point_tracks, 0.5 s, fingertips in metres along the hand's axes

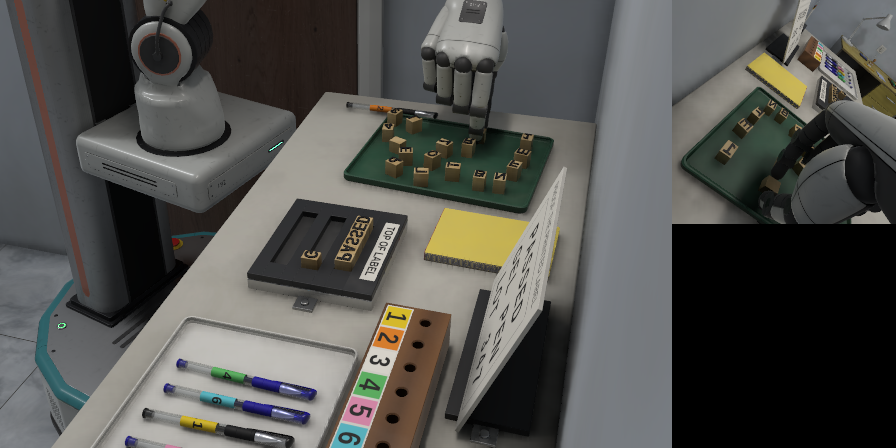R 205 -148 1239, 0 85 52, -33 49 -81, 4, tips 29 46 177, 30 86 178, 7 57 90, -14 54 83, -30 54 78. Camera 598, -2 -83 -55
0: (479.8, 46.3, 1.176)
1: (473.9, 120.8, 1.249)
2: (470.8, 127.2, 1.229)
3 thumb: (0.029, 0.046, 0.177)
4 index: (0.030, 0.086, 0.178)
5 middle: (0.007, 0.057, 0.090)
6 ring: (-0.014, 0.054, 0.083)
7 little: (-0.030, 0.054, 0.078)

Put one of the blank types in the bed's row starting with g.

0: (479.8, 46.3, 1.176)
1: (473.7, 121.4, 1.247)
2: (471.1, 126.6, 1.231)
3 thumb: (0.028, 0.050, 0.177)
4 index: (0.030, 0.083, 0.178)
